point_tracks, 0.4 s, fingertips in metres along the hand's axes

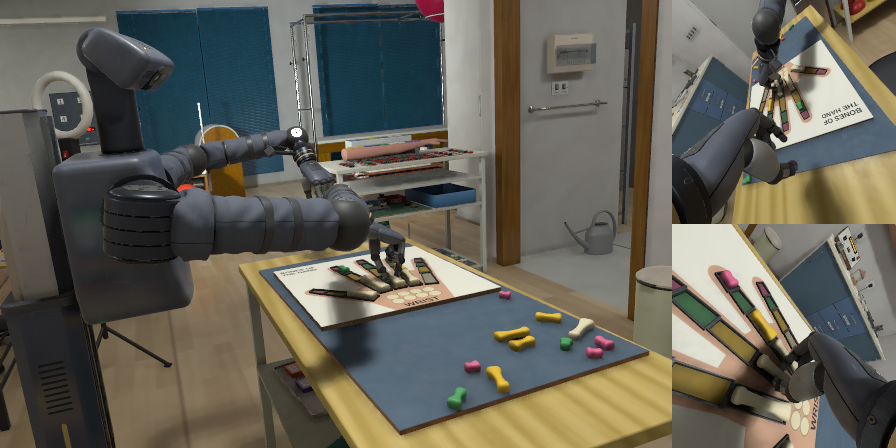R 133 120 1293, 16 99 1, 93 -15 35, 4, tips 15 34 124, 16 60 125, 7 45 63, -10 42 56, -22 41 51. L -55 -43 1531, 8 97 23, -56 -15 82, 20, tips 15 -23 125, 15 -71 126, 7 -44 74, -10 -41 66, -21 -39 60. Base. Camera 463, -8 -97 -23
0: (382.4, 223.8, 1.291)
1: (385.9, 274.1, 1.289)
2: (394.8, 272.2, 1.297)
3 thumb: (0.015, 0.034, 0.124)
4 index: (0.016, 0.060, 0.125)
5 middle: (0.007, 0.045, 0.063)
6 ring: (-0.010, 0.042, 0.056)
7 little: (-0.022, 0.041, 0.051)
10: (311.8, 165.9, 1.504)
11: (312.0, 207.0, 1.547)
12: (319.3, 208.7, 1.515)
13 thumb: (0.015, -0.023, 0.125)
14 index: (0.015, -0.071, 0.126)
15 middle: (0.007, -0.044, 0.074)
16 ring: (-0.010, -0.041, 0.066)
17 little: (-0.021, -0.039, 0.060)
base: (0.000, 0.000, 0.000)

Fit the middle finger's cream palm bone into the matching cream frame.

0: (382.4, 224.8, 1.292)
1: (386.6, 274.9, 1.290)
2: (394.0, 273.3, 1.297)
3 thumb: (0.016, 0.037, 0.124)
4 index: (0.016, 0.058, 0.125)
6 ring: (-0.010, 0.042, 0.057)
7 little: (-0.021, 0.041, 0.051)
10: (311.8, 165.9, 1.504)
11: (311.9, 207.0, 1.547)
12: (319.3, 208.7, 1.515)
13 thumb: (0.015, -0.022, 0.125)
14 index: (0.014, -0.072, 0.126)
15 middle: (0.007, -0.043, 0.073)
16 ring: (-0.010, -0.040, 0.065)
